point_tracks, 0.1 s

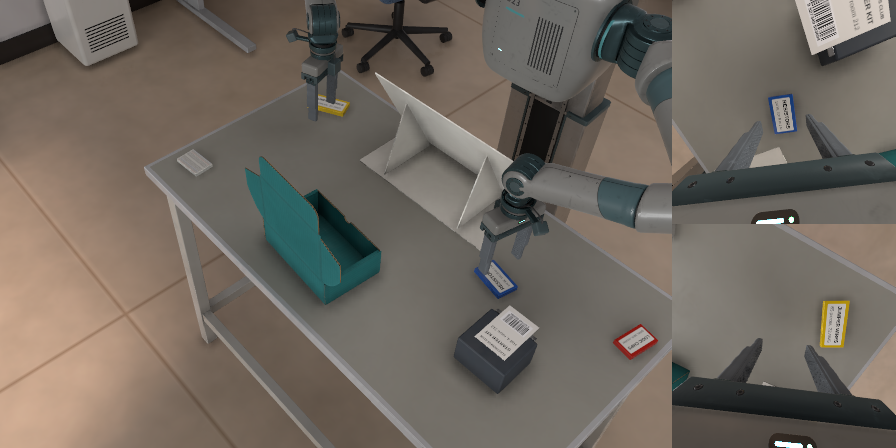R -37 -313 1879, -2 69 72, 52 -61 60, 79. L 364 79 1552, -1 66 75, -88 36 -33, 81. Base. Camera 1285, 1 -67 -75
0: (321.6, 68.1, 1.792)
1: (311.2, 115.8, 1.849)
2: (330.8, 96.9, 1.908)
10: (510.3, 222.9, 1.463)
11: (481.3, 267.5, 1.536)
12: (517.7, 250.5, 1.569)
base: (0.000, 0.000, 0.000)

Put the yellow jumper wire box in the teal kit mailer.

0: (324.4, 54.5, 1.847)
1: (316.0, 102.0, 1.903)
2: (332.5, 81.9, 1.966)
10: (510.2, 222.9, 1.463)
11: (481.3, 267.6, 1.536)
12: (517.7, 250.6, 1.569)
